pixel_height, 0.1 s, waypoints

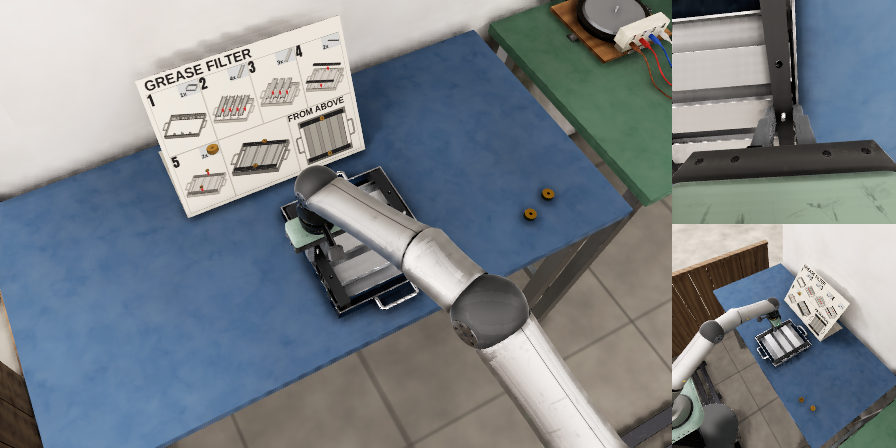R -2 1074 569, 0 100 0, -89 0 -46, 22. Base. Camera 1113, 3 86 51, 100 -3 0

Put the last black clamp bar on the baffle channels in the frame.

R316251038500501500501 B500501500
